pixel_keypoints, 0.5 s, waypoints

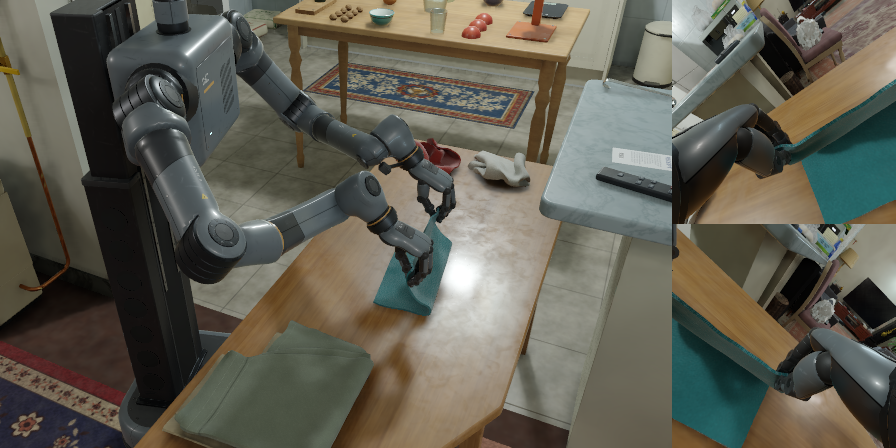R 162 103 1324, 6 83 55, 95 12 -28, 0, tips 16 39 124, 24 50 125, 6 49 125, -13 48 121. L 235 -23 1500, 7 83 55, -95 -11 29, 0, tips 16 -44 121, 25 -59 125, 6 -57 124, -13 -51 121. Base. Camera 1657, -1 -82 -57

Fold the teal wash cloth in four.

R555515521558584516568585515t505534483i498479489m500490494r500500500 L579430520582496516589495516t505476488i498521491m500511495r500501500 B500500500
